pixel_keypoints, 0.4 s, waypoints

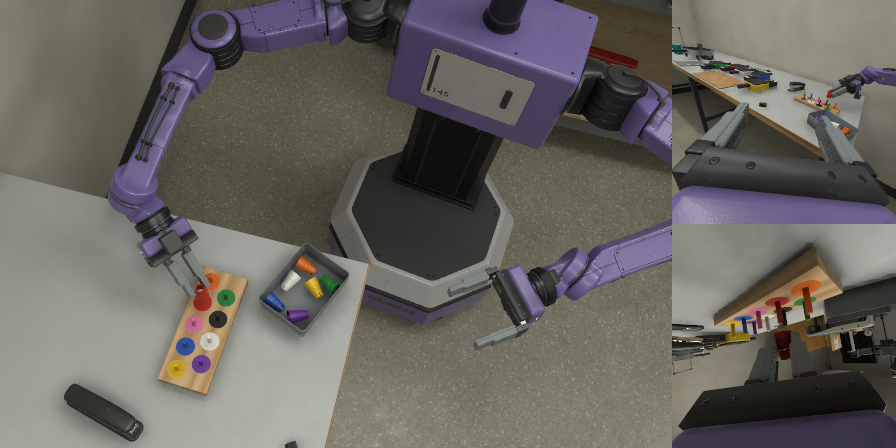R -255 113 1528, 51 84 20, 77 -55 32, 21. L 228 159 1443, -93 34 -16, -38 -83 41, 94. Camera 1530, 7 -42 -90

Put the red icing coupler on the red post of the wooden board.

R326516513353604514369588513 L691599500
